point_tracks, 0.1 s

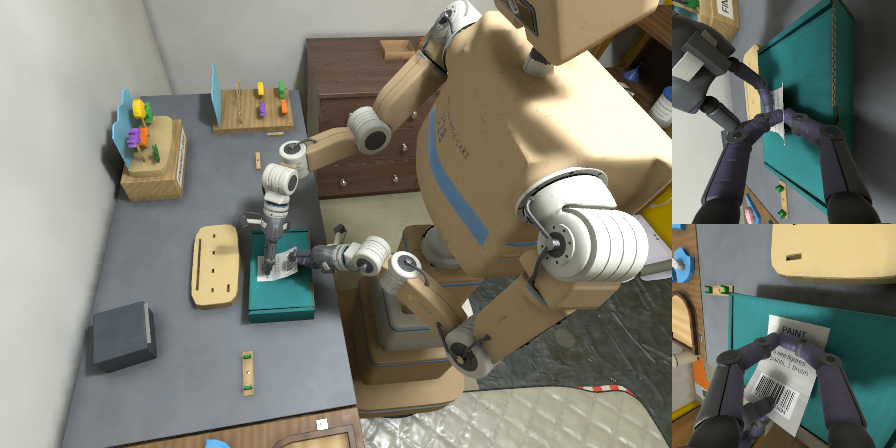R -177 112 970, -19 93 32, -23 -36 90, 0, tips 0 -11 145, 0 2 143. L -103 92 960, -76 10 64, 61 42 67, 0, tips 0 5 145, 0 -6 146. Base. Camera 926, 7 -60 -80
0: (272.7, 223.3, 0.932)
1: (266.6, 268.2, 0.961)
2: (266.1, 264.6, 0.979)
3: (0.000, -0.011, 0.145)
4: (0.000, 0.002, 0.143)
10: (330.4, 257.0, 0.884)
11: (297.5, 260.2, 0.967)
12: (292.2, 257.5, 0.954)
13: (0.000, 0.005, 0.145)
14: (0.000, -0.006, 0.146)
base: (0.000, 0.000, 0.000)

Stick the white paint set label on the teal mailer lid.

0: (273.5, 224.6, 0.935)
1: (267.4, 269.3, 0.965)
2: (266.9, 265.7, 0.983)
3: (0.000, -0.007, 0.144)
4: (0.000, 0.005, 0.144)
10: (328.3, 256.1, 0.879)
11: (297.6, 260.2, 0.966)
12: (291.8, 257.6, 0.954)
13: (0.000, 0.000, 0.142)
14: (0.000, 0.003, 0.142)
base: (0.000, 0.000, 0.001)
